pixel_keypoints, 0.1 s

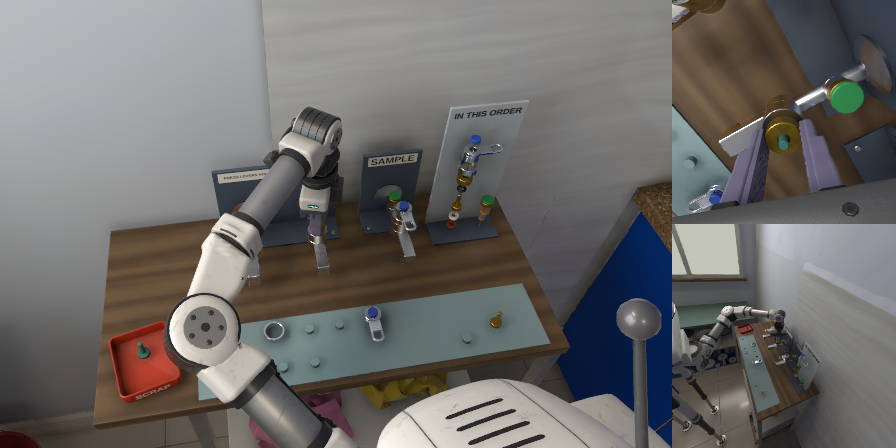R -34 -4 1063, -2 64 77, 12 -76 64, 27. Base. Camera 924, 3 -64 -76

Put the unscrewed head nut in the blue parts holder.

R481428498483501507480489490 B500500500
